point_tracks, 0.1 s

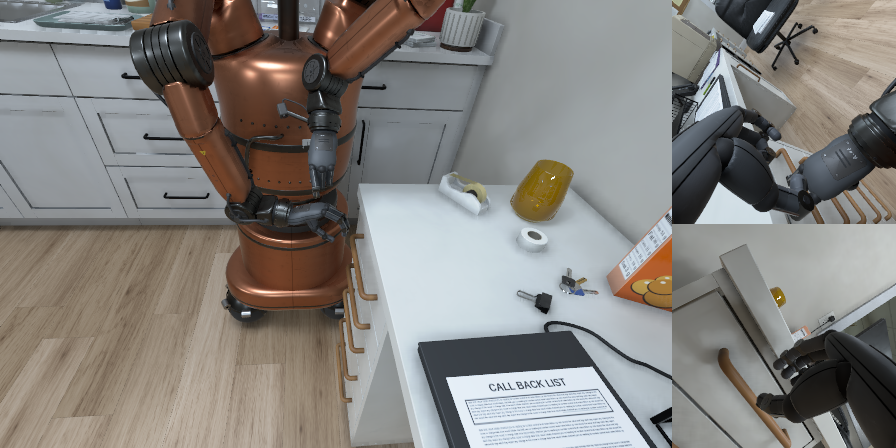R 3 21 740, 66 68 32, 75 -54 -39, 29, tips 13 18 105, 18 60 105, 3 60 105, -11 60 102. L -42 -70 661, -9 76 65, -7 -65 75, 29, tips 13 -11 91, 13 -68 91, 5 -36 62, -9 -34 55. Camera 1179, 7 -76 -65
0: (299.9, 194.9, 0.702)
1: (328.5, 237.6, 0.750)
2: (344.5, 226.2, 0.731)
3: (0.013, 0.018, 0.105)
4: (0.018, 0.060, 0.105)
5: (0.003, 0.060, 0.105)
6: (-0.011, 0.060, 0.102)
10: (317.7, 133.7, 0.584)
11: (314.3, 181.9, 0.680)
12: (314.7, 195.6, 0.643)
13: (0.013, -0.011, 0.091)
14: (0.013, -0.068, 0.091)
15: (0.005, -0.036, 0.062)
16: (-0.009, -0.034, 0.055)

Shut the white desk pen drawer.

0: (288.4, 188.3, 0.688)
1: (318.3, 232.2, 0.736)
2: (334.4, 220.3, 0.717)
3: (0.012, 0.018, 0.104)
4: (0.018, 0.059, 0.105)
5: (0.003, 0.061, 0.105)
6: (-0.011, 0.060, 0.101)
10: (317.7, 133.6, 0.584)
11: (314.3, 181.9, 0.680)
12: (314.8, 195.5, 0.643)
